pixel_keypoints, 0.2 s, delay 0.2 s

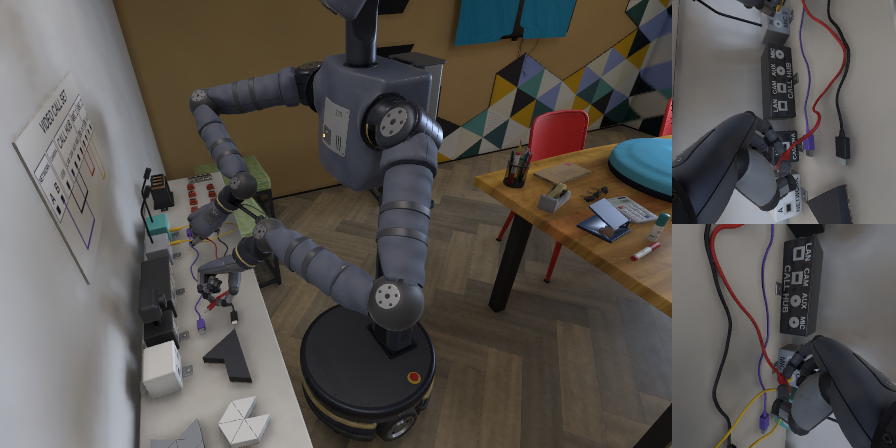R -389 38 1102, -48 35 80, -57 57 -59, 1, tips 18 34 106, 18 57 108, 6 44 64, -10 41 57, -22 41 51. L -279 186 861, -28 96 1, 88 25 -41, 1, tips 18 -35 106, 18 -57 108, 7 -45 63, -10 -43 56, -22 -42 51. Base. Camera 710, -2 -82 -57

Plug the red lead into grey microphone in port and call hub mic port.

R380488515364513494363518499t501509495i501492495m500501499r500502499l500501500 L394541549375606570373600570t501487493i502512493m500500500r500500500l501501501 B500500500
